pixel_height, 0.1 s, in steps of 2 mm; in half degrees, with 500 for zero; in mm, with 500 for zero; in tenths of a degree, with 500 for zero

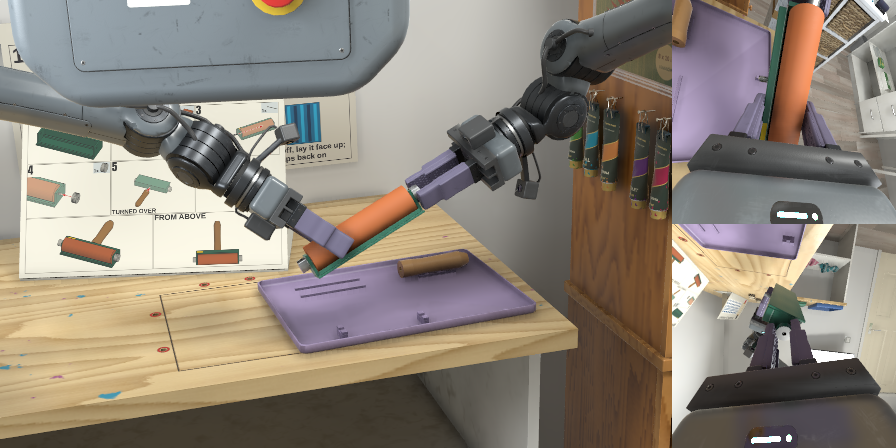R 94 412 1304, -86 43 -28, 41 26 -87, 21. L -18 470 1275, 81 58 -8, 14 -33 -93, 52. Base. Camera 1444, -1 33 94, 100 4 0

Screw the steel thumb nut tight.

R421189517449525485494 L336243487511494504460 B500500500
